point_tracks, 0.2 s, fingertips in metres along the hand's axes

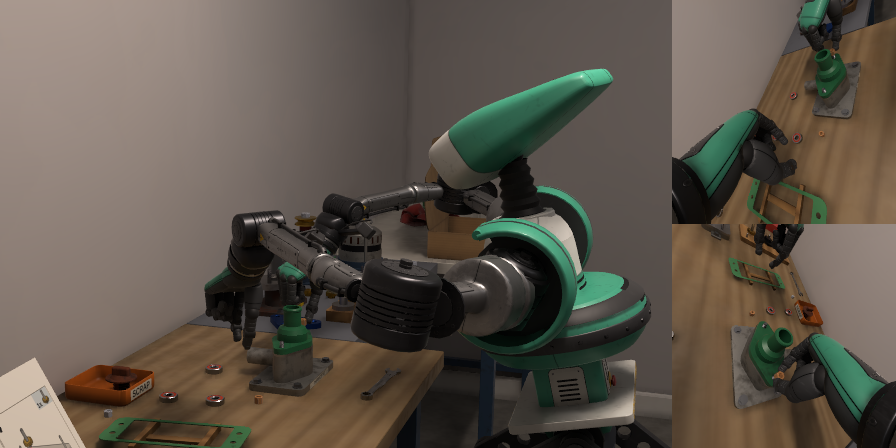R -63 175 1766, 0 99 15, -82 8 -57, 2, tips 16 35 124, 16 58 125, 7 44 66, -10 41 59, -21 40 53. L -151 181 1511, -2 98 17, 46 16 -88, 15, tips 15 -26 124, 15 -68 126, 6 -44 74, -10 -40 66, -21 -39 59. Base. Camera 575, 1 -99 -17
0: (301.0, 253.5, 1.747)
1: (305.9, 315.8, 1.772)
2: (296.3, 317.4, 1.759)
3 thumb: (0.016, 0.035, 0.124)
4 index: (0.016, 0.058, 0.125)
5 middle: (0.007, 0.044, 0.066)
6 ring: (-0.010, 0.041, 0.059)
7 little: (-0.021, 0.040, 0.053)
10: (241.1, 262.5, 1.490)
11: (245.0, 338.7, 1.496)
12: (237.0, 332.9, 1.526)
13 thumb: (0.015, -0.026, 0.124)
14 index: (0.015, -0.068, 0.126)
15 middle: (0.006, -0.044, 0.074)
16 ring: (-0.010, -0.040, 0.066)
17 little: (-0.021, -0.039, 0.059)
base: (0.000, 0.000, 0.000)

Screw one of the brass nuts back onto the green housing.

0: (301.4, 256.3, 1.749)
1: (305.9, 318.5, 1.772)
2: (297.0, 320.1, 1.761)
3 thumb: (0.016, 0.043, 0.122)
4 index: (0.017, 0.050, 0.122)
5 middle: (0.007, 0.045, 0.064)
6 ring: (-0.011, 0.043, 0.057)
7 little: (-0.021, 0.041, 0.052)
10: (241.1, 262.6, 1.490)
11: (245.0, 338.7, 1.496)
12: (237.0, 332.9, 1.526)
14 index: (0.015, -0.067, 0.125)
15 middle: (0.006, -0.043, 0.074)
16 ring: (-0.010, -0.041, 0.066)
17 little: (-0.021, -0.039, 0.060)
